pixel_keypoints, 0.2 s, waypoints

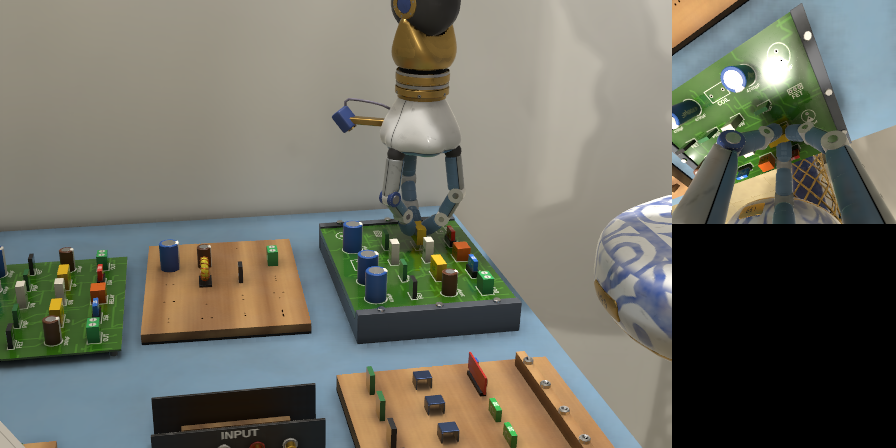R 94 -3 1061, -1 93 36, 74 -23 63, 7, tips 0 -11 146, 9 5 144, -11 7 145. Base. Camera 455, 1 -93 -38

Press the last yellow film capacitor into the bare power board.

R583352502572505503586498500t499519488i482490488m522483482 B500500500
